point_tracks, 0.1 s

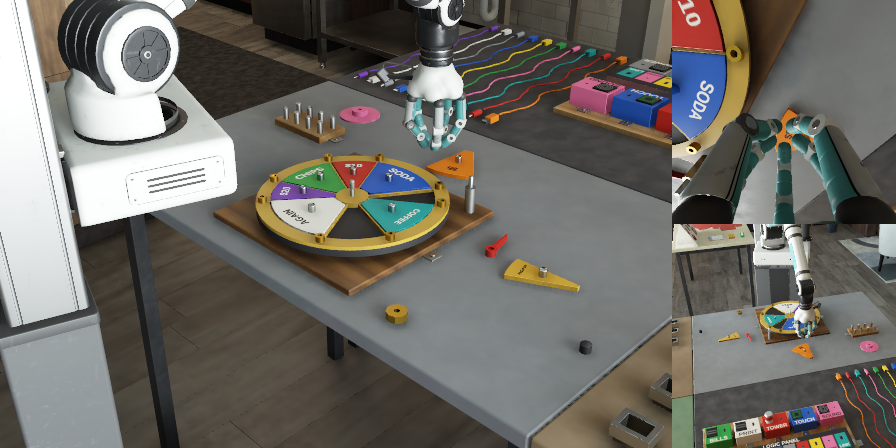R 181 -157 1589, 2 87 49, 94 -19 29, 19, tips 0 -17 146, 17 -6 146, 11 14 146, -10 15 147, -16 -5 147. Base. Camera 725, -2 -87 -50
0: (434.7, 76.7, 1.530)
1: (422.8, 140.0, 1.583)
2: (441.9, 136.6, 1.595)
3: (0.000, -0.017, 0.146)
4: (0.017, -0.006, 0.146)
5: (0.011, 0.014, 0.146)
6: (-0.010, 0.015, 0.147)
7: (-0.016, -0.005, 0.147)
base: (0.000, 0.000, 0.000)

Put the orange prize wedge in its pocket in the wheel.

0: (455.8, 77.7, 1.553)
1: (443.7, 140.0, 1.606)
2: (462.1, 136.5, 1.618)
7: (-0.016, -0.006, 0.147)
